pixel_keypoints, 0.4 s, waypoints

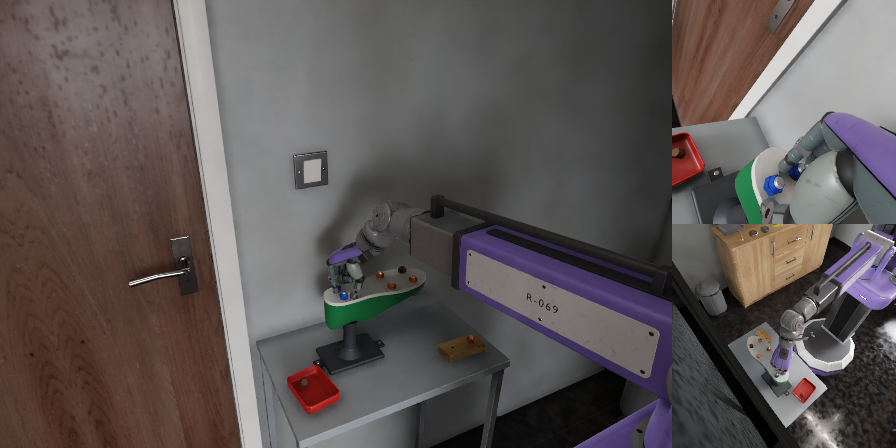R 19 155 994, 4 91 41, -85 -19 50, 14, tips 15 24 122, 16 71 123, 6 36 87, -8 31 78, -18 32 70. Base. Camera 755, -2 -91 -41

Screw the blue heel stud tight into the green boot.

R506531502512598513501601491t500502500i500496500m500500500r500500499l500500501 B500500500
